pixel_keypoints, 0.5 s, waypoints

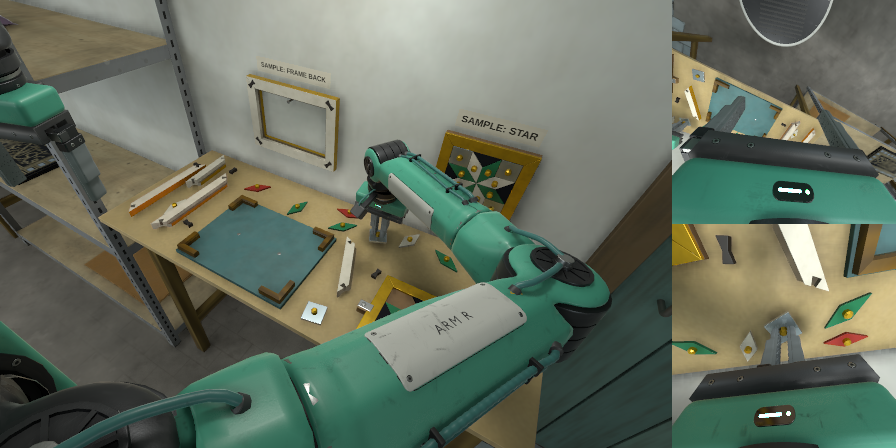R 104 15 802, 2 66 75, -88 -35 33, 11. L -363 -54 428, -4 73 68, -98 -16 12, 110. Camera 1325, 4 -73 -68

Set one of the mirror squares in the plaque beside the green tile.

R558470380557531393549525393 L156295499175425500263447499
